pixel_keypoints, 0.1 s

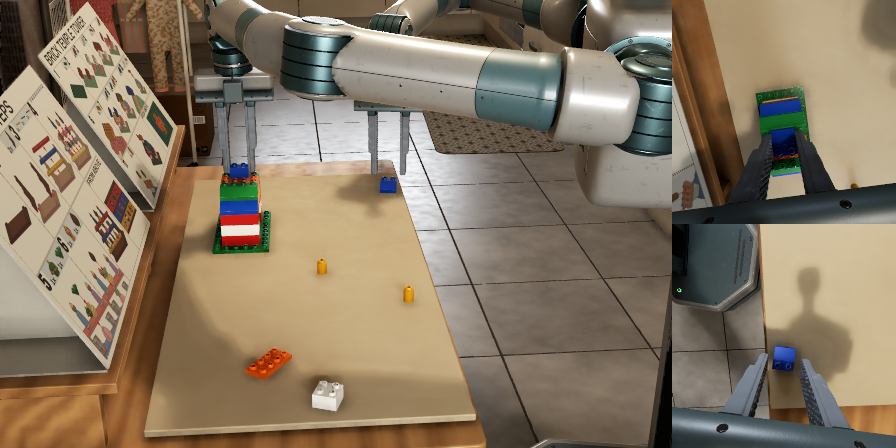R 102 -110 1835, 2 91 41, -99 -4 12, 43. L -167 -103 1645, 2 92 40, 100 -3 3, 30. Base. Camera 711, -2 -91 -41

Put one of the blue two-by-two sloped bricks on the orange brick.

R552325500 L399318502414416502393418503 B500500500
